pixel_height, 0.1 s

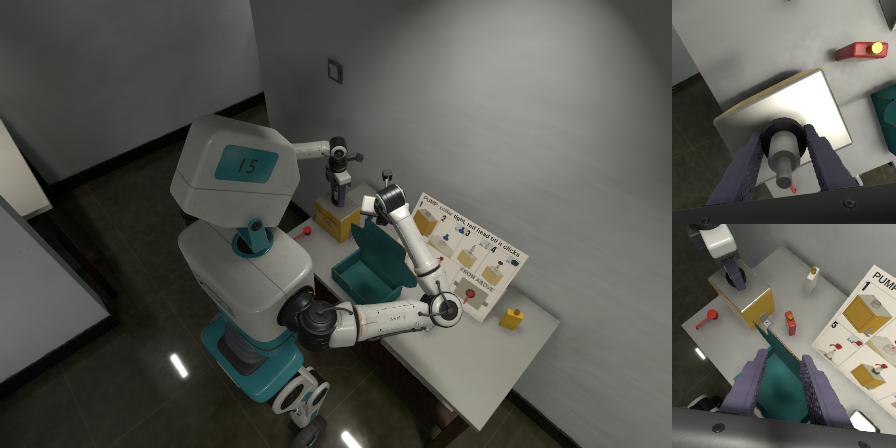R 135 895 784, -1 86 50, 98 10 -15, 42. L 7 1077 1048, 0 100 0, 42 0 -91, 51. Base. Camera 1252, 0 76 65, 100 0 0

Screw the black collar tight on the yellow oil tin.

R377218357 L337198175500499500514 B500500500
